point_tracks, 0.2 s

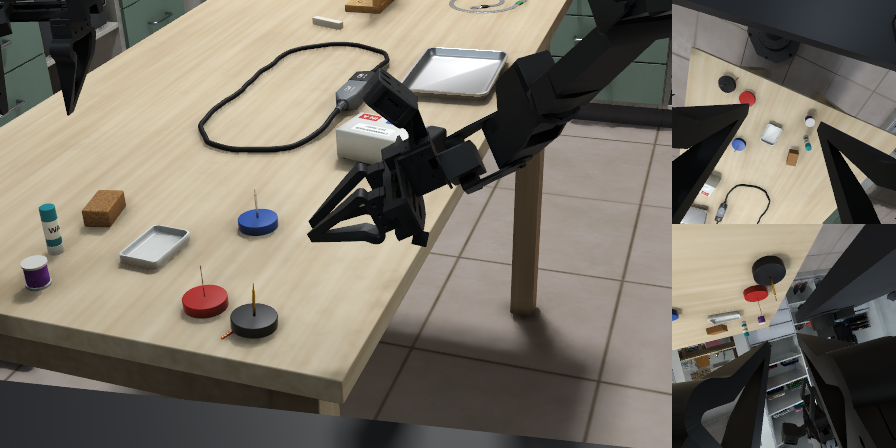R -17 0 977, -89 39 22, -3 45 -89, 26. L -277 -115 910, 8 89 45, -97 -3 23, 66. Camera 1393, -5 -87 -48
0: (428.3, 174.4, 0.950)
1: (319.1, 212.8, 0.998)
2: (317.2, 233.8, 0.957)
10: (6.1, -31.4, 0.857)
11: (-5.7, 98.9, 0.920)
12: (77.9, 99.1, 0.900)

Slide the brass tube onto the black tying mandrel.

done
